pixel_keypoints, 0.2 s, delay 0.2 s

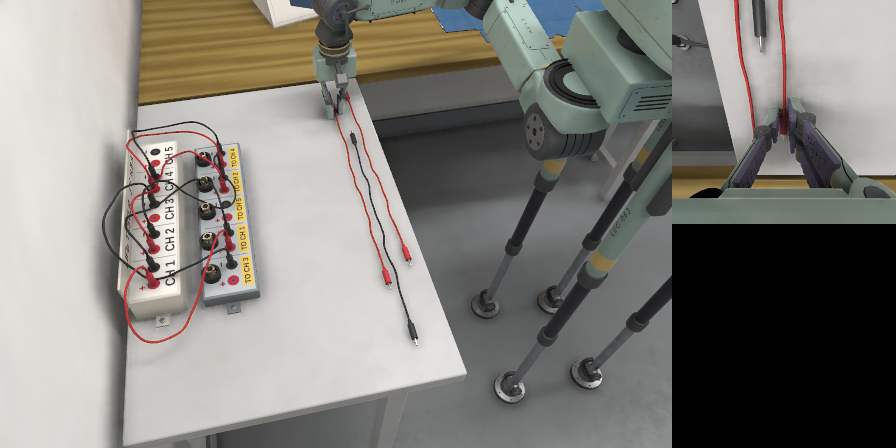R -3 -265 1161, 0 61 79, -98 16 -12, 10. Base. Camera 772, 0 -61 -79

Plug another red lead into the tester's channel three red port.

R497255496502322496492324496 B500500500
